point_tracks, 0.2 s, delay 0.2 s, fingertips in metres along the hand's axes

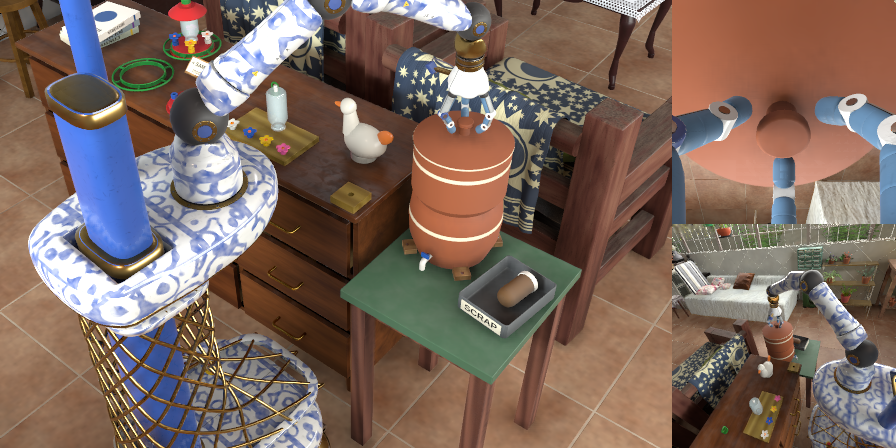R 287 -225 1816, 5 72 69, 90 -33 28, 51, tips 0 -34 147, 29 17 146, -29 17 146. Base. Camera 1412, -1 -75 -66
0: (467.7, 75.7, 1.734)
1: (450.8, 126.3, 1.806)
2: (478.2, 116.8, 1.826)
3 thumb: (0.000, -0.034, 0.147)
4 index: (0.029, 0.017, 0.146)
5 middle: (-0.029, 0.017, 0.146)
base: (0.000, 0.000, 0.000)

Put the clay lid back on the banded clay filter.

0: (461.2, 54.2, 1.692)
1: (444.1, 106.9, 1.764)
2: (472.5, 97.3, 1.784)
5 middle: (-0.029, 0.016, 0.146)
